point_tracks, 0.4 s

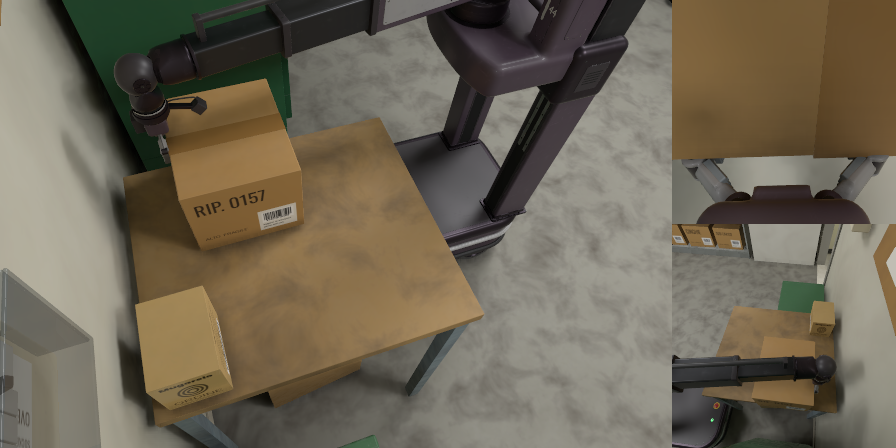R -361 -163 1011, -2 53 85, 32 80 -50, 70. Camera 935, 2 -53 -85
0: (148.5, 104.8, 0.910)
1: (162.9, 131.7, 1.034)
2: (169.0, 162.2, 0.989)

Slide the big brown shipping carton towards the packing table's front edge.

0: (185.6, 106.7, 0.909)
1: (195.6, 133.2, 1.033)
2: (203.1, 163.9, 0.989)
